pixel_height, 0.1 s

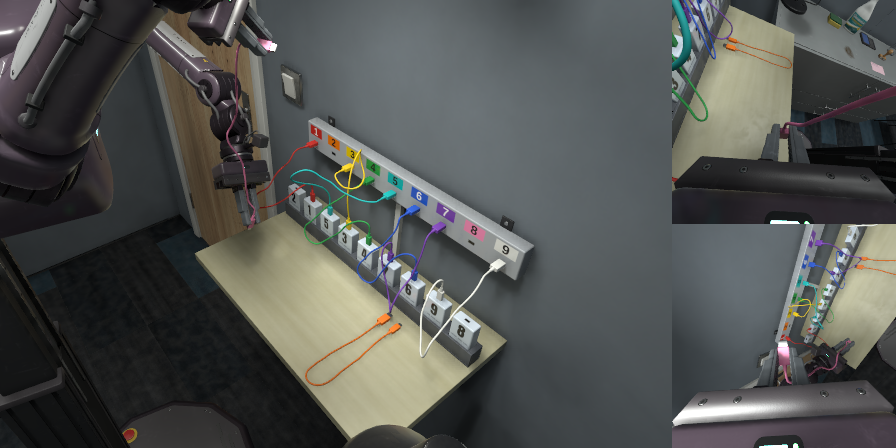R -118 247 748, 40 75 53, -31 65 -69, 15. L -180 625 777, 22 73 -64, -74 -31 -60, 11. Base. Camera 796, 0 63 77, 100 0 0

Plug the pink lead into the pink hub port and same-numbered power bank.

R260041548500500500486 L248219171493472498489
